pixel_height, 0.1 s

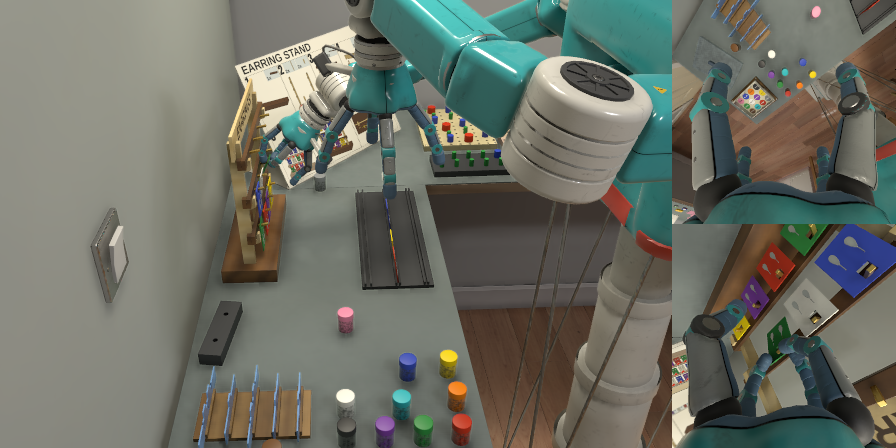R -149 631 1231, -66 75 3, -75 -66 9, 61, tips 0 -58 123, 1 0 118, 0 17 123, -30 0 123. L 43 384 747, 0 100 0, -9 0 100, 126, tips 0 73 123, 73 0 123, 0 -73 123, -73 0 123. Base. Camera 812, -2 54 84, 100 3 0

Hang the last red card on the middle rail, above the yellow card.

R271162180500500500506t500500500i500500501m500507499r500500500 L379160428
